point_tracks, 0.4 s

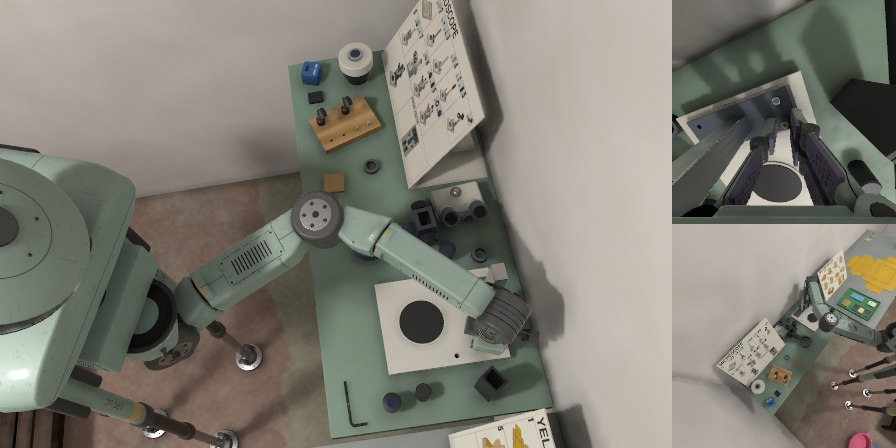R 301 237 1233, 8 33 94, -22 93 -31, 16. Base. Camera 1295, -10 -42 -90
0: (490.3, 328.1, 1.121)
1: (482.4, 329.3, 1.239)
2: (479.8, 346.5, 1.228)
base: (0.000, 0.000, 0.000)

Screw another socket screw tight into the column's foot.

0: (490.0, 328.1, 1.121)
1: (481.6, 331.2, 1.238)
2: (480.2, 344.3, 1.229)
